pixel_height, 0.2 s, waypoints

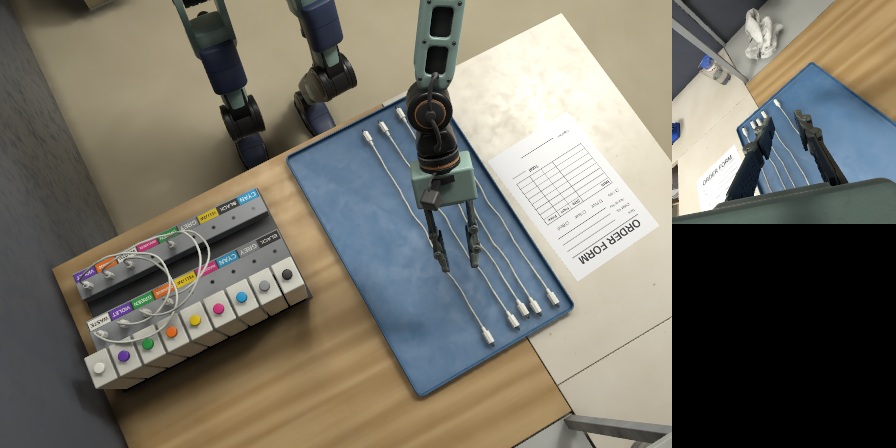R 213 1006 218, 26 71 -66, -96 25 -12, 36. Base. Camera 1160, 0 96 26, 100 0 0

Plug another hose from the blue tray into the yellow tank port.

R468276140485489504500 B500500500
